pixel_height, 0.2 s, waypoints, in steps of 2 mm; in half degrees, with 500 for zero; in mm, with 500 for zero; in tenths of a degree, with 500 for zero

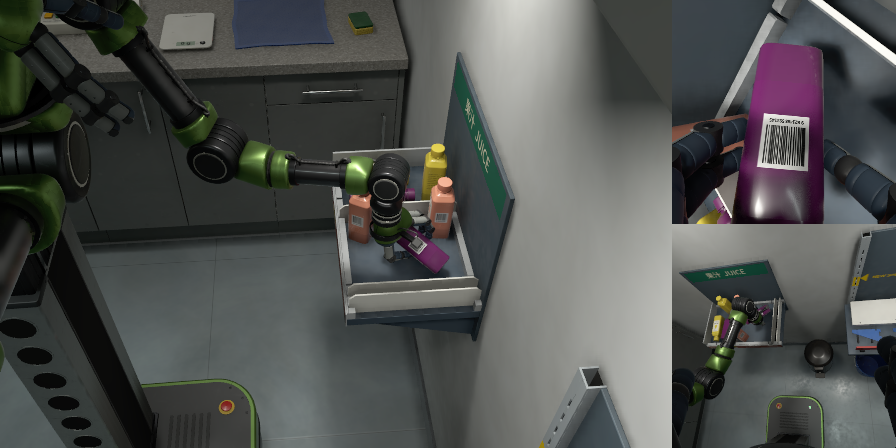R -234 386 590, 61 75 26, 20 17 -97, 126, tips 0 -75 146, 12 74 147, -12 74 147. L 171 1083 962, 51 80 30, -63 59 -51, 44, tips 0 30 144, 12 -31 146, -12 -31 146. Base. Camera 2090, 0 73 69, 100 0 0

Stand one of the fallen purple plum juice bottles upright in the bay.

R110064852500500500500 L415240506517516508485t500476492i500522494m500522494
